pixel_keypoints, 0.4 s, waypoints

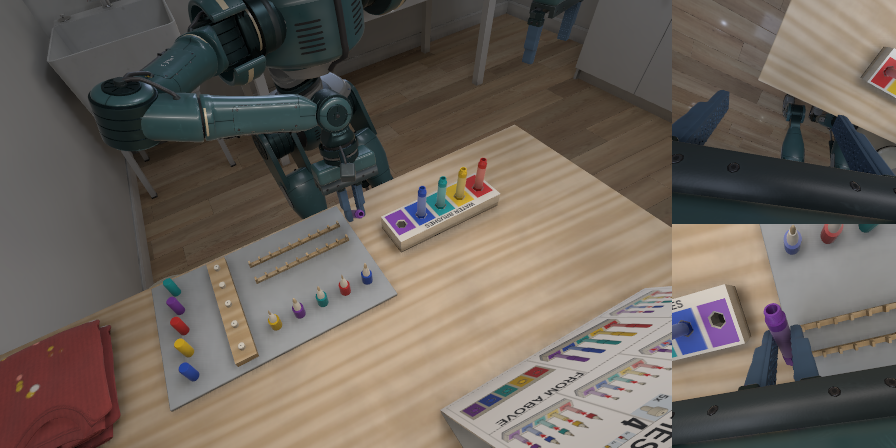R 37 -23 742, 22 79 57, -91 38 -17, 15. L 425 -361 757, 14 64 75, -77 55 -32, 110. Base. Camera 640, -14 -64 -75

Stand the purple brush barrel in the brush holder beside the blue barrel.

R524375548550460473537468475 L727137500689251500727213500 B500500500
